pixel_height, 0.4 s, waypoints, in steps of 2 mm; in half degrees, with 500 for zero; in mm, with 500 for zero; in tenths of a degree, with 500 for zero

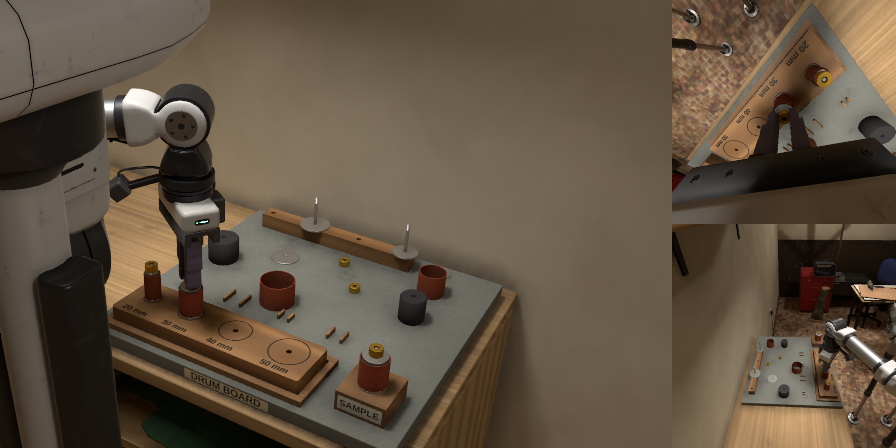R -160 538 868, 0 100 0, -46 0 89, 16. Base. Camera 1455, 3 46 89, 100 -7 0

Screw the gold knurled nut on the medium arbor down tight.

R189273459500482500513 B500500500
